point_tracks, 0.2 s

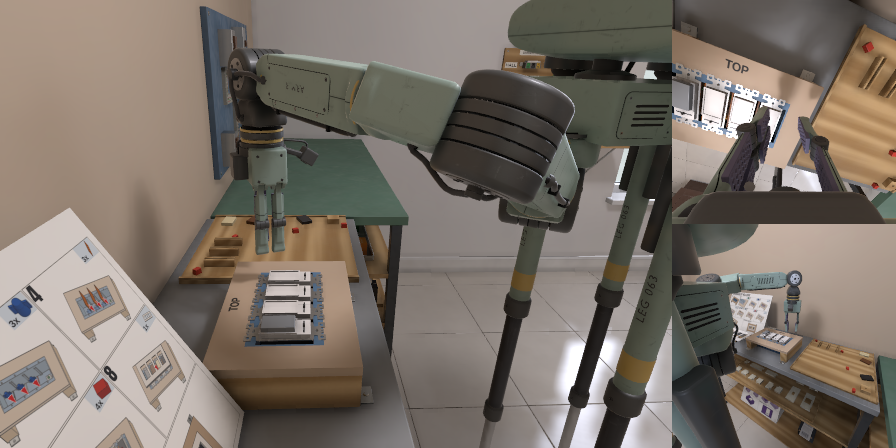R -112 19 683, -2 93 36, -39 -34 86, 36. Base. Camera 405, 2 -93 -37
0: (262.1, 161.6, 0.639)
1: (269.7, 241.6, 0.658)
2: (261.1, 228.9, 0.707)
base: (0.000, 0.000, 0.000)

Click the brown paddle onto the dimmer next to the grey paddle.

0: (259.1, 153.0, 0.702)
1: (268.4, 225.8, 0.724)
2: (255.6, 215.7, 0.768)
